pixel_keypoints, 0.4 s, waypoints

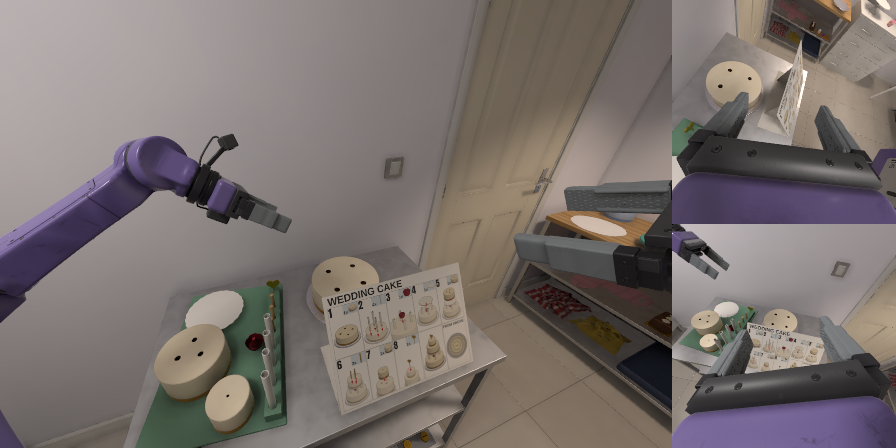R 241 -3 262, -41 -9 91, 80 -51 31, 94. L -121 -15 482, 76 36 54, 47 28 -84, 94. Base. Camera 720, 0 -86 -50

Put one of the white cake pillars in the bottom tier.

R903519496 L378448498447499499432478499 B500500643
